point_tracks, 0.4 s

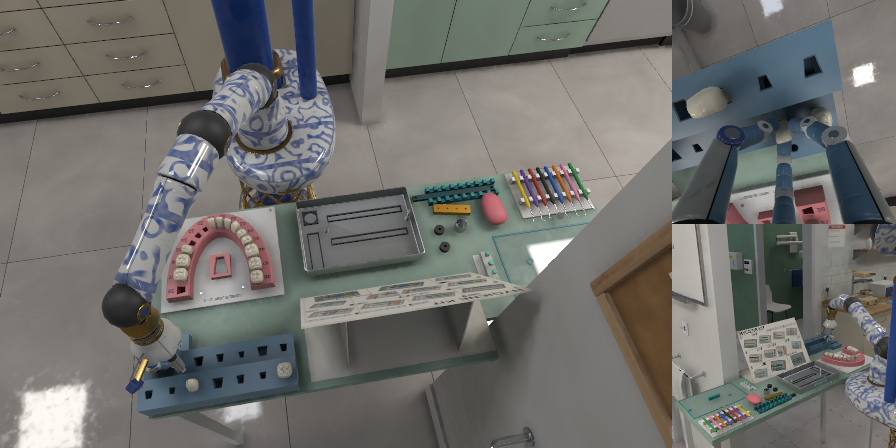R -342 287 949, 2 61 79, -78 -49 39, 13, tips 0 -14 147, 12 7 147, -13 8 147. Base. Camera 1030, 0 -50 -87
0: (152.5, 336.8, 0.855)
1: (176.6, 365.2, 0.943)
2: (166.7, 355.7, 0.956)
3: (0.000, -0.014, 0.147)
4: (0.012, 0.007, 0.147)
5: (-0.013, 0.008, 0.147)
base: (0.000, 0.000, 0.000)

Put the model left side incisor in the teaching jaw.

0: (151.2, 335.8, 0.848)
1: (173.7, 362.7, 0.939)
2: (167.5, 356.8, 0.947)
3: (0.000, -0.003, 0.141)
4: (-0.001, 0.000, 0.139)
5: (0.000, 0.000, 0.139)
